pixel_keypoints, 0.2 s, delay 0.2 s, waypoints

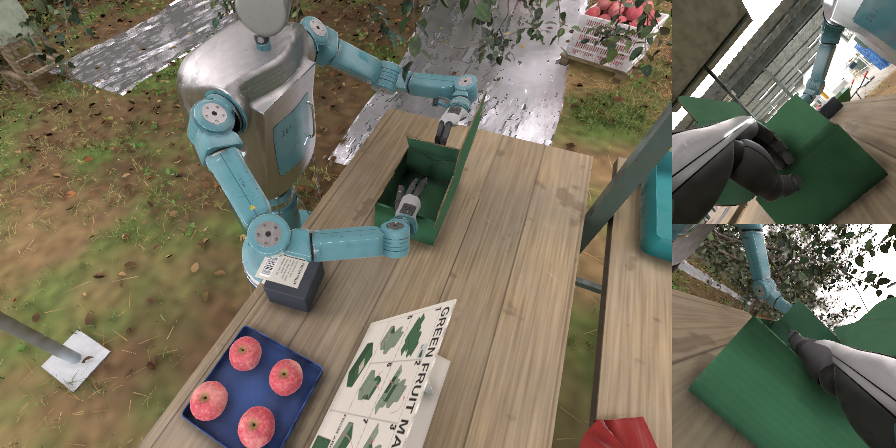R 208 -24 997, 26 22 94, 36 -92 11, 29, tips 55 105 72, 27 144 97, 4 153 102. L 313 -224 1062, -21 94 27, 39 -17 90, 17, tips 15 -28 124, 21 -59 123, 4 -61 123. Base. Camera 810, -6 -62 -78

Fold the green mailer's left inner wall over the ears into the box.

R568475514568504512574476512t501498502i500500500m500499500 L611337484601395509599399503t500501500i500485503m500490504 B500500500
